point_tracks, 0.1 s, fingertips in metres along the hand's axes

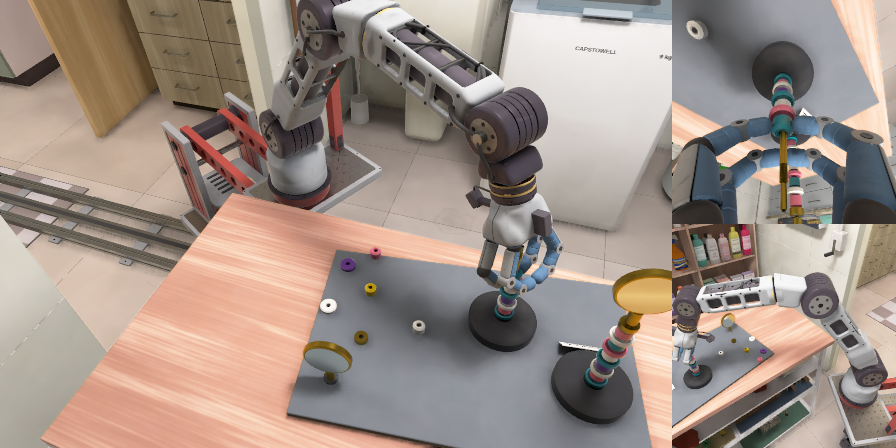R 281 87 748, 27 85 46, 82 -45 35, 19, tips 18 -19 131, 18 17 131, -18 8 128, -18 -8 128. Base. Camera 1607, -7 -70 -71
0: (514.8, 212.6, 0.693)
1: (514.0, 288.0, 0.741)
2: (532.1, 275.1, 0.755)
3 thumb: (0.018, -0.019, 0.131)
4 index: (0.018, 0.017, 0.131)
5 middle: (-0.018, 0.008, 0.128)
6 ring: (-0.018, -0.008, 0.128)
base: (0.000, 0.000, 0.000)

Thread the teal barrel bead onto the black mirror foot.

0: (514.9, 212.7, 0.693)
1: (511.0, 290.3, 0.738)
2: (535.2, 273.0, 0.757)
3 thumb: (0.018, -0.026, 0.131)
4 index: (0.018, 0.024, 0.130)
5 middle: (-0.018, 0.019, 0.129)
6 ring: (-0.018, -0.019, 0.129)
